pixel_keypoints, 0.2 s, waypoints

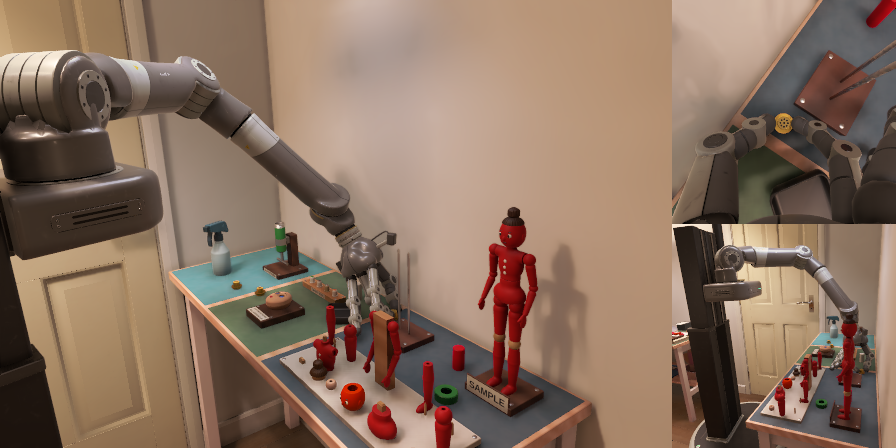R 126 193 1178, 51 86 -3, -44 23 -87, 19, tips 0 -23 176, 30 124 157, 0 20 178, -30 124 157. Base. Camera 1243, -5 -96 -28

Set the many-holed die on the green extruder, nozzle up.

R527556500555620493551625507t500506500i500499501m500494500r500500500 B500500500
